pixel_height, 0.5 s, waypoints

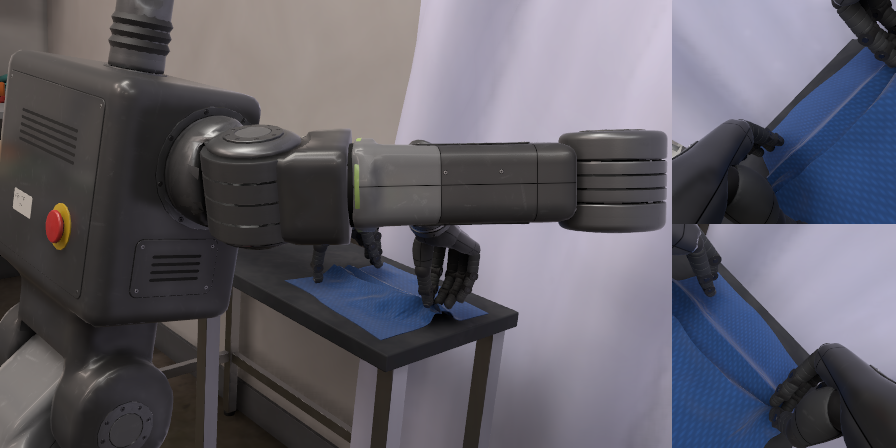R 167 410 1064, 0 100 0, 60 0 80, 0, tips 16 37 123, 21 50 125, 5 49 124, -12 47 122, -28 49 109. L 45 424 1200, 12 99 10, -87 15 -47, 91, tips 13 1 124, 21 -104 125, 4 -107 126, -13 -106 121, -28 -103 103. Base. Camera 445, 2 28 96, 100 -7 0

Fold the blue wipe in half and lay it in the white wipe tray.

R431296035t501511496i499490496m500499499l500500500 L337271016500500500505t506508499i500498500m500500500r500500500l500498500 B500500500
